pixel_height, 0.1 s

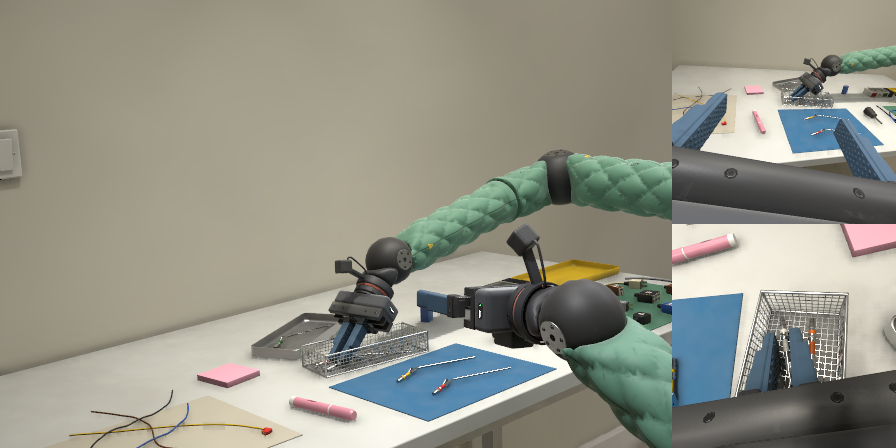R -20 512 1605, -47 66 -58, -77 0 63, 13. L 146 301 1159, -46 7 88, 88 11 45, 110. Camera 534, -1 17 99, 100 5 0

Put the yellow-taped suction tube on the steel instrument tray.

R339345042 L466296233500500500500
